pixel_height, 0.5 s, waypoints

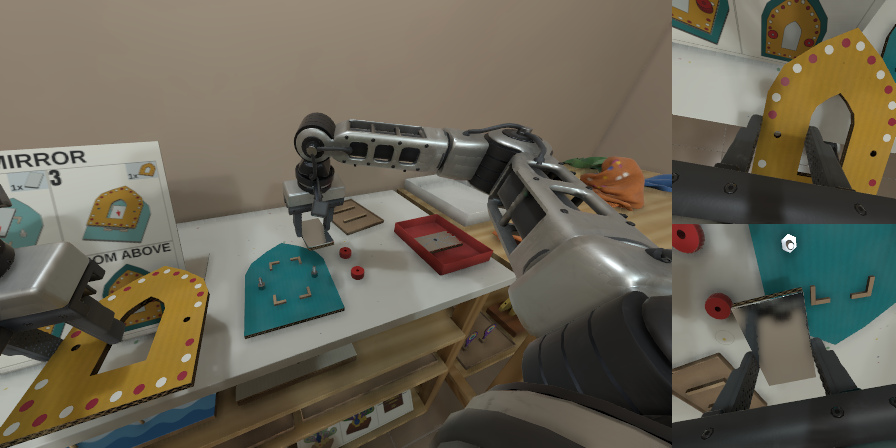R -52 272 425, -10 96 24, -92 0 -39, 55. L -271 227 137, -8 97 24, 95 0 32, 46. Base. Head -37 32. Camera 341, 0 53 85, 100 0 0

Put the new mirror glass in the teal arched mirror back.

R285259051499508500490 L078338114500500500490
